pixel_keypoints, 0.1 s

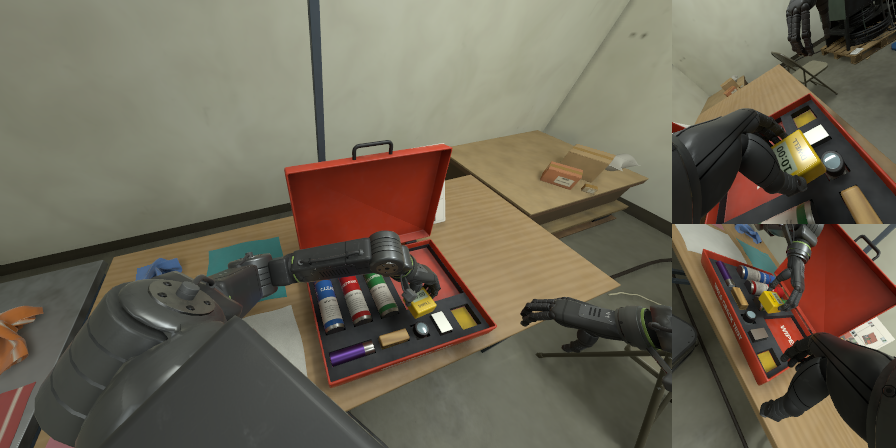R 430 224 457, 0 70 72, -70 -51 50, 60, tips 13 3 105, 18 75 106, 3 76 105, -11 76 102, -23 77 91. L 210 183 556, 10 83 56, -94 27 -23, 51, tips 12 -5 104, 18 -69 105, 3 -69 105, -10 -69 102, -24 -64 92. Base. Head 35 46. Camera 645, 0 -70 -72

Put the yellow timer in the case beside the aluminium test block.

R756624500733686496684638503t500500500i499500500m501500500r500500500l500500500 L619559496600616502619605493t500483499i500509499m500505499r500502500l500499500 B500500500
